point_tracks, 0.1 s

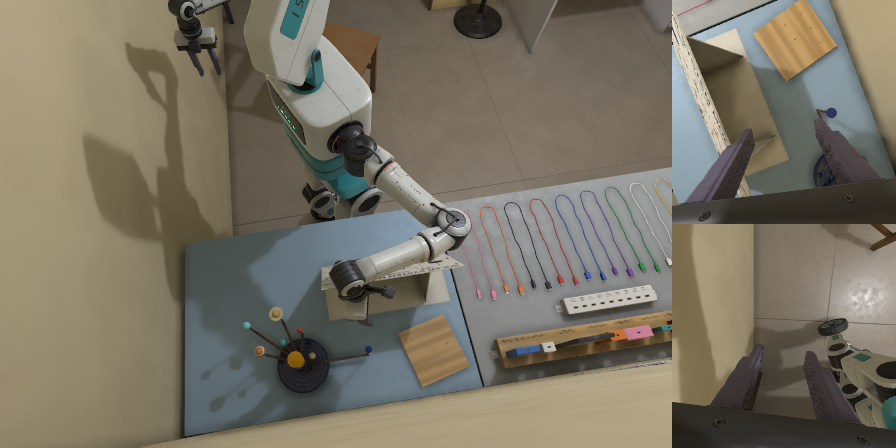R -460 -558 1472, 5 41 91, 100 -7 -3, 52. L 89 225 1096, 26 42 87, -9 91 -41, 77. Base. Camera 1395, -5 -41 -91
0: (197.0, 43.4, 1.363)
1: (199.2, 70.9, 1.473)
2: (218.6, 69.4, 1.471)
10: (358.8, 294.1, 0.992)
11: (366.9, 324.0, 1.076)
12: (368.7, 288.6, 1.116)
base: (0.000, 0.000, 0.000)

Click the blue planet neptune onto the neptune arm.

10: (358.5, 292.5, 0.990)
11: (366.7, 322.0, 1.076)
12: (368.6, 286.6, 1.115)
